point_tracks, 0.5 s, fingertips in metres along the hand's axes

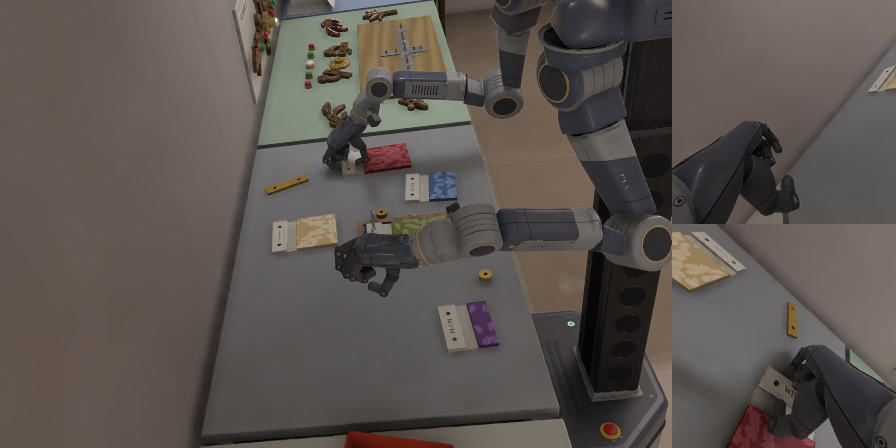R 33 -145 1757, 19 78 60, -98 18 7, 22, tips 17 21 106, 17 72 107, 7 44 75, -10 40 66, -22 39 60. L 34 102 1163, -42 75 52, 88 48 1, 22, tips 16 -21 107, 17 -72 108, 6 -44 74, -10 -40 66, -22 -39 60. Base. Camera 944, -14 -79 -60
0: (338.9, 126.5, 1.685)
1: (355.7, 165.1, 1.755)
2: (339.7, 168.3, 1.758)
3 thumb: (0.017, 0.021, 0.106)
4 index: (0.017, 0.072, 0.107)
5 middle: (0.007, 0.044, 0.075)
6 ring: (-0.010, 0.040, 0.066)
7 little: (-0.022, 0.039, 0.060)
10: (387.4, 230.9, 1.101)
11: (365.7, 288.8, 1.163)
12: (344.4, 277.0, 1.163)
13 thumb: (0.016, -0.021, 0.107)
14 index: (0.017, -0.072, 0.108)
15 middle: (0.006, -0.044, 0.074)
16 ring: (-0.010, -0.040, 0.066)
17 little: (-0.022, -0.039, 0.060)
base: (0.000, 0.000, 0.000)

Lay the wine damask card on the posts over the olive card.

0: (339.0, 128.3, 1.688)
1: (351.9, 167.5, 1.759)
2: (343.5, 169.1, 1.760)
3 thumb: (0.017, 0.029, 0.104)
4 index: (0.018, 0.063, 0.105)
5 middle: (0.007, 0.044, 0.072)
6 ring: (-0.010, 0.040, 0.063)
7 little: (-0.021, 0.040, 0.058)
10: (387.4, 230.8, 1.101)
11: (365.8, 288.8, 1.163)
12: (344.4, 277.0, 1.162)
14 index: (0.016, -0.072, 0.108)
16 ring: (-0.010, -0.041, 0.065)
17 little: (-0.021, -0.039, 0.060)
